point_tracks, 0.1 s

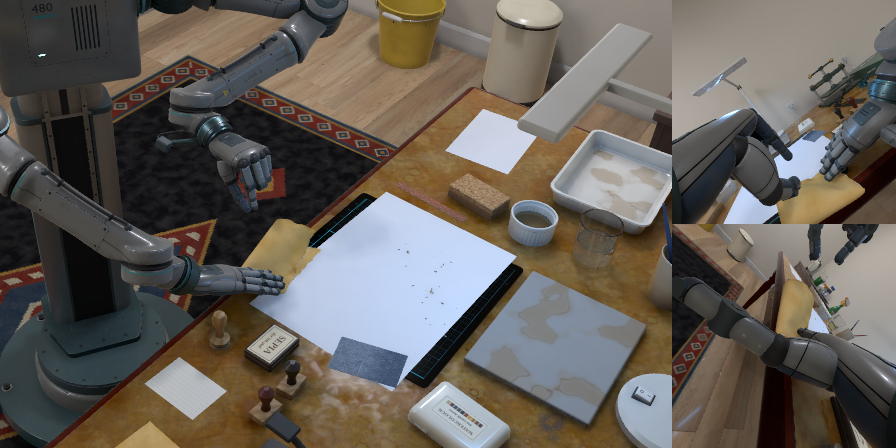R -184 156 1563, 18 80 57, 80 -46 39, 93, tips 123 8 34, 27 142 91, 5 150 96, -17 141 93, -39 120 81. L -143 -34 1567, 33 93 18, -62 7 78, 11, tips 11 -16 122, 18 -50 119, 7 -33 71, -8 -29 64, -17 -31 56. Camera 1104, 7 -77 -64
0: (211.3, 259.4, 1.494)
1: (201.2, 329.6, 1.541)
2: (256.2, 297.1, 1.585)
3: (0.123, 0.008, 0.034)
4: (0.027, 0.142, 0.091)
5: (0.005, 0.150, 0.096)
6: (-0.017, 0.141, 0.093)
7: (-0.039, 0.120, 0.081)
10: (229.0, 138.1, 1.546)
11: (248.1, 204.0, 1.579)
12: (257.8, 202.5, 1.555)
13: (0.011, -0.016, 0.122)
14: (0.018, -0.050, 0.119)
15: (0.007, -0.033, 0.071)
16: (-0.008, -0.029, 0.064)
17: (-0.017, -0.031, 0.056)

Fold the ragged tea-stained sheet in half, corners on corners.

0: (211.7, 259.7, 1.495)
1: (201.3, 329.9, 1.541)
2: (256.3, 297.6, 1.586)
3: (0.122, 0.007, 0.034)
4: (0.027, 0.140, 0.092)
5: (0.005, 0.150, 0.097)
7: (-0.040, 0.120, 0.081)
10: (214.2, 145.9, 1.576)
11: (238.8, 210.2, 1.595)
12: (246.6, 206.5, 1.570)
13: (0.011, -0.015, 0.122)
14: (0.017, -0.049, 0.119)
15: (0.007, -0.034, 0.071)
16: (-0.008, -0.029, 0.063)
17: (-0.016, -0.031, 0.057)
